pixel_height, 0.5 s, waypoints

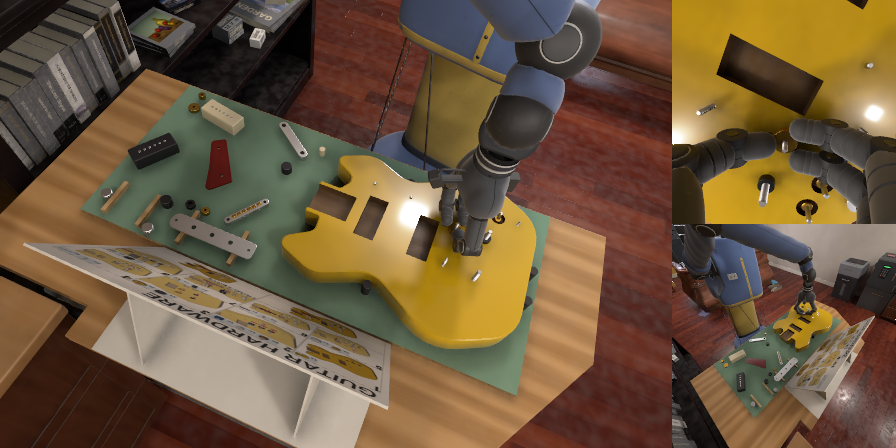R 257 656 404, -1 100 -2, 1 2 100, 11, tips 0 -18 159, 15 14 161, -15 16 160. Base. Camera 716, 6 85 52, 100 -8 0

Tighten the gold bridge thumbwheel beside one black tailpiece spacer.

R455227063500500500511t500496500i500508499m500505500 B500500500
